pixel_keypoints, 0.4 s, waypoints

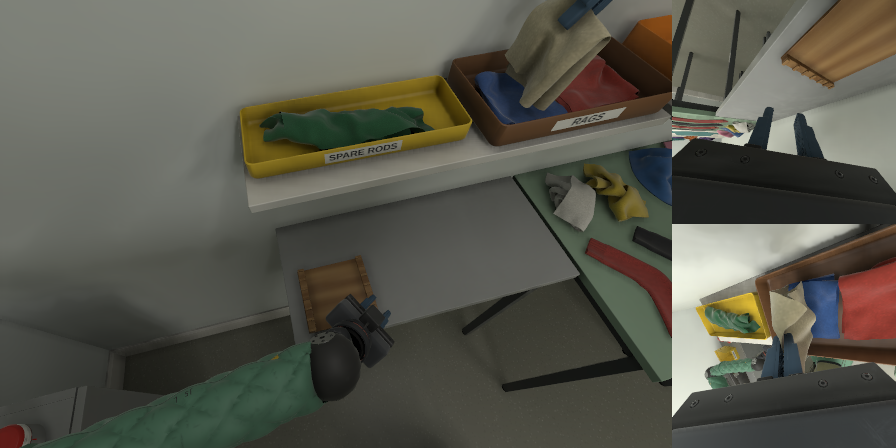R 326 -282 434, -49 51 71, 85 9 52, 3. L 83 168 628, 44 -15 89, -68 -70 22, 30. Base. Camera 748, -3 -52 -85

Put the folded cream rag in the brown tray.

R849133655747238617752247612 L517666500 B500500500
